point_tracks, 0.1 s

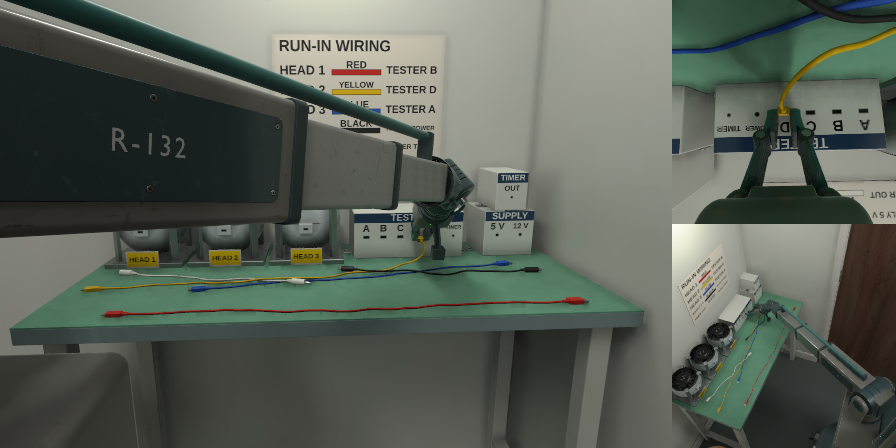R 193 22 1015, -4 41 91, -100 2 -5, 15. Base. Camera 313, -1 -98 -22
0: (432.6, 209.5, 0.906)
1: (427.6, 232.5, 1.016)
2: (412.4, 232.9, 1.015)
base: (0.000, 0.000, 0.000)

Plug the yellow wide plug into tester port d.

0: (430.9, 208.5, 0.916)
1: (422.9, 231.5, 1.026)
2: (414.2, 231.7, 1.025)
